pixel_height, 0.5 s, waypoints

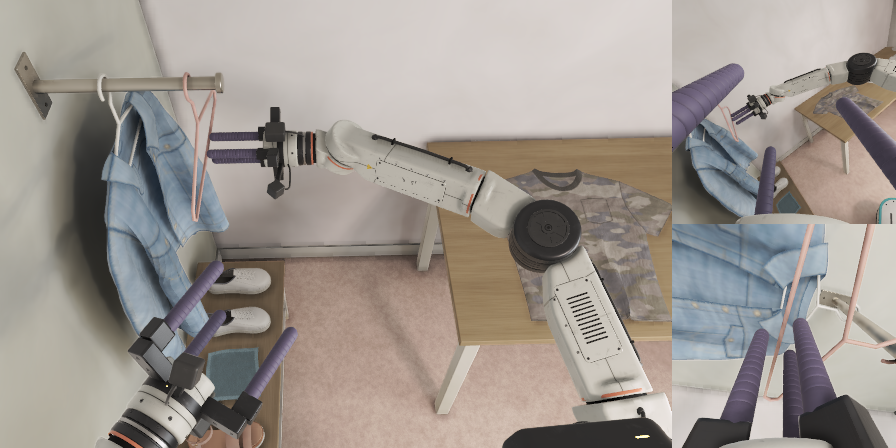R -233 769 744, -100 0 -2, 2 -50 -87, 34. L -116 587 311, 46 7 88, 88 12 -47, 116. Camera 1348, -1 80 60, 100 1 0

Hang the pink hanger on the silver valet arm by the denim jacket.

R263148579500500500539 L240308760500500500500
